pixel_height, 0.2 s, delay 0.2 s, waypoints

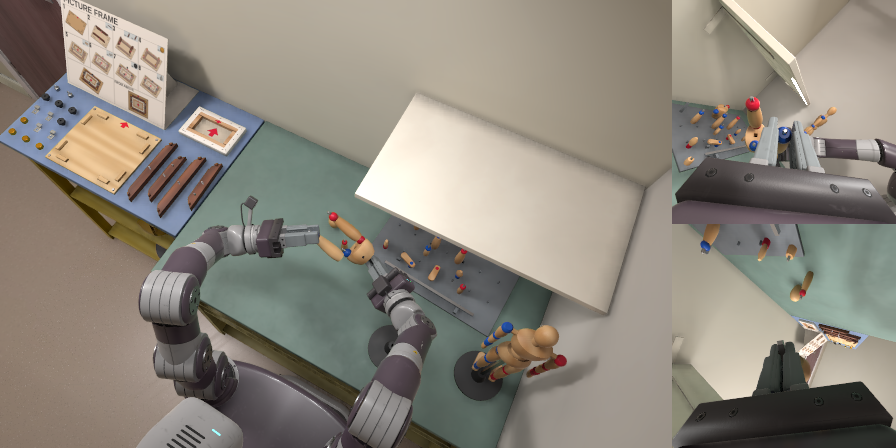R 96 1084 426, -36 38 86, -68 52 -51, 7. L -46 976 453, 99 -12 3, -4 -58 -81, 20. Base. Camera 1284, 0 90 44, 100 0 0

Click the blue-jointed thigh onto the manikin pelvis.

R372262200501499500493 L313232304500500501480 B500501500
